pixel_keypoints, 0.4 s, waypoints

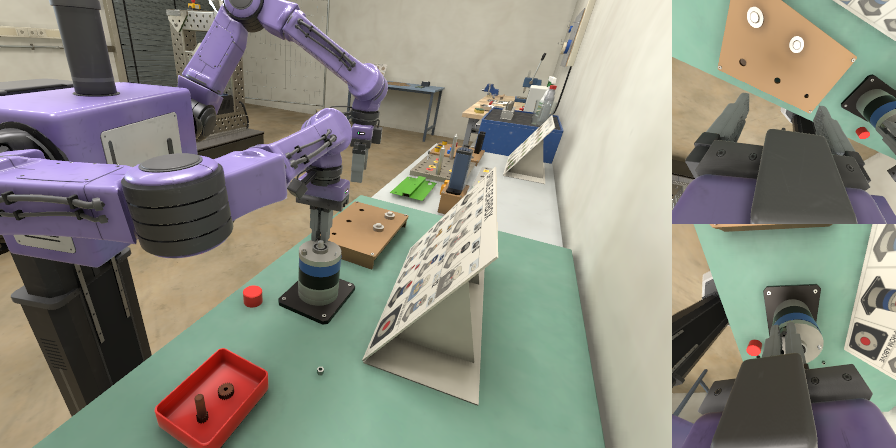R -32 22 723, -7 88 46, 94 21 -27, 10. L 60 -139 904, -7 88 46, -17 45 -88, 94. Base. Camera 488, 7 -88 -46

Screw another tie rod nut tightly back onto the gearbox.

R487434501474511503493518497 L527350500 B500500500
